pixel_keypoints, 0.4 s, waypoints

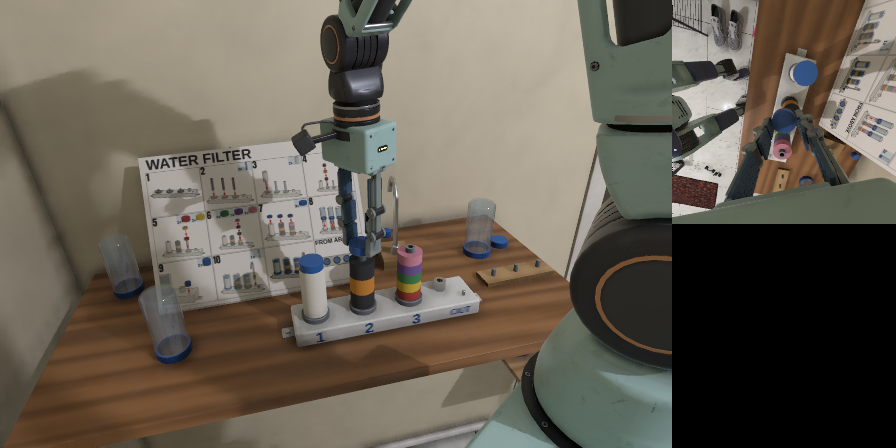R 39 19 653, 6 88 47, -65 -32 69, 39. Base. Camera 1367, -5 -88 -47

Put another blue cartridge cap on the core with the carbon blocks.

R514417491527534496506517487 B500500500
